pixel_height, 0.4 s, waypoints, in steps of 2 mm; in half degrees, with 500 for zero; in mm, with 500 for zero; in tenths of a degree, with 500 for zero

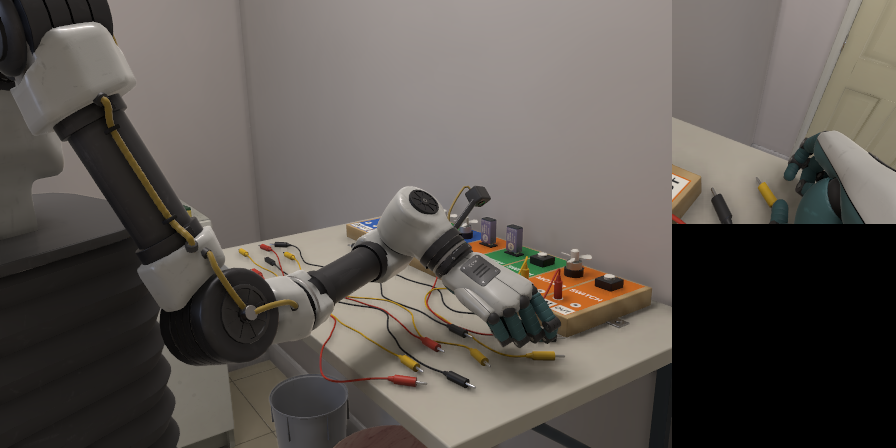R 236 372 703, 43 90 4, 46 -19 -87, 11, tips 17 28 107, 18 66 108, 7 43 74, -10 40 66, -21 39 59. Base. Camera 1261, -1 28 96, 100 5 0

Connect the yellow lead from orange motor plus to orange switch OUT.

R525342443524556494501t500499500i500500500m500500500r500500500l500500500 B500500500
